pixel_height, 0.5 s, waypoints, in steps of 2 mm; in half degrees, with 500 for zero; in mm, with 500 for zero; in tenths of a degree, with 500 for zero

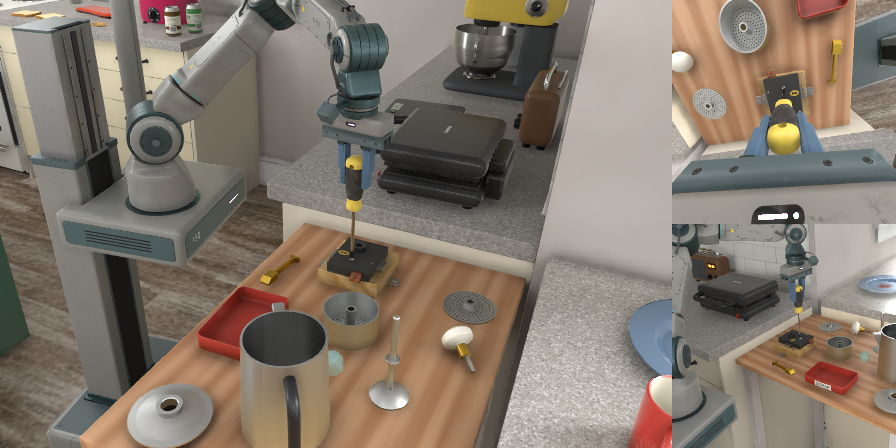R 45 434 934, 1 100 2, -87 0 50, 31. Base. Camera 1493, 1 49 87, 100 -3 0

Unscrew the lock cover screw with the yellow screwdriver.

R355180526501368501491 B500500500
